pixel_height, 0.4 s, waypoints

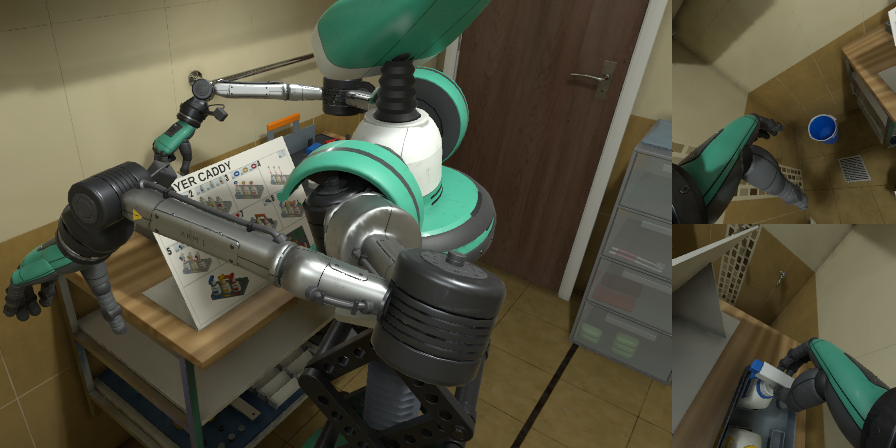R -361 623 1215, 2 100 0, -75 1 -67, 14, tips 14 32 124, 23 61 125, 5 61 125, -10 43 56, -22 42 50. L -299 462 531, 1 100 0, 94 -1 -35, 96, tips 15 12 123, 21 -106 124, 4 -106 125, -12 -107 122, -28 -104 102. Base. Camera 797, 2 52 86, 100 -4 0

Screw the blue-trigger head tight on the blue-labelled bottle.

R176178175500515500486t506535483i498483493m500482491r500500500l500500500 L078312335 B500500500
